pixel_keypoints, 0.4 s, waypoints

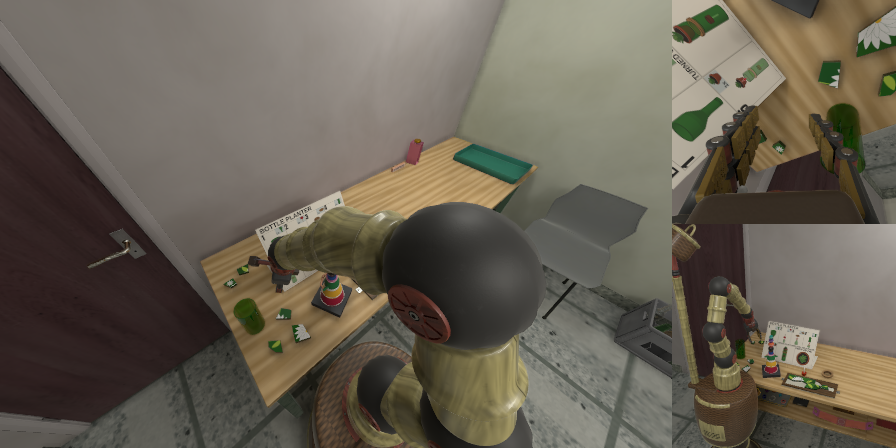R -192 188 774, -26 43 86, -3 89 -46, 59. Base. Camera 891, 0 -71 -70

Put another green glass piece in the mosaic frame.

R442602636452611605444640587 B500500500
